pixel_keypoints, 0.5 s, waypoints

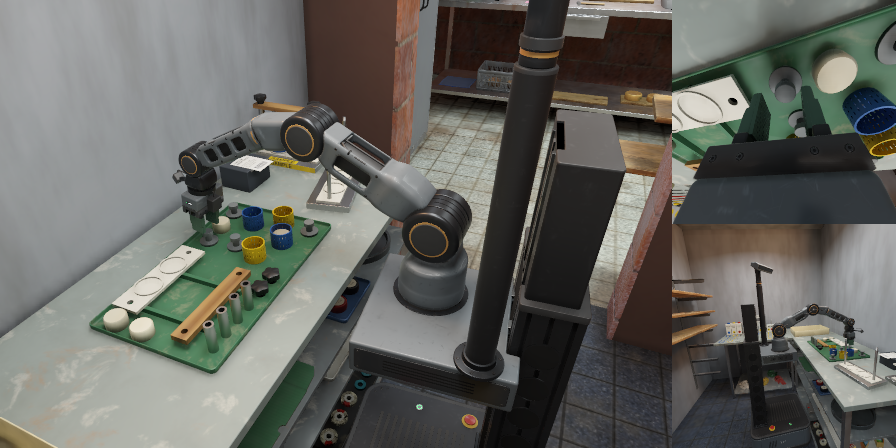R -342 -4 1310, -7 81 59, 50 -48 72, 40. Base. Camera 1575, -2 -84 -55

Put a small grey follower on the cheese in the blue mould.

R367448510364513510378497509 B500500500
